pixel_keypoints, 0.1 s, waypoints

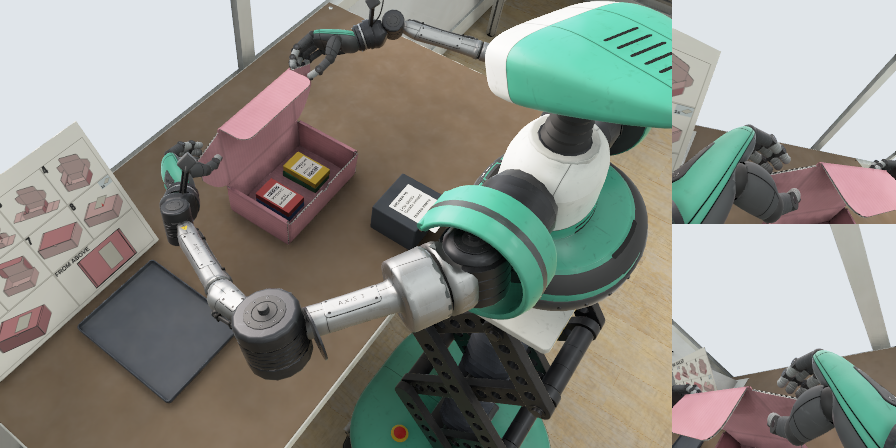R -71 -340 1445, -57 80 -16, -80 -50 34, 34, tips 15 22 125, 21 71 125, 4 71 125, -13 71 122, -27 74 109. L -254 -137 1290, 50 -39 78, 84 46 -31, 33, tips 15 -23 124, 21 -71 125, 4 -71 125, -12 -72 122, -27 -73 109. Base. Camera 1164, 3 -59 -80

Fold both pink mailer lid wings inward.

R498206501t500500500i500500500m500500501r500499500l500499500 L328425500382405499358386500t500500500m500500500r500500500l500500500 B500500500
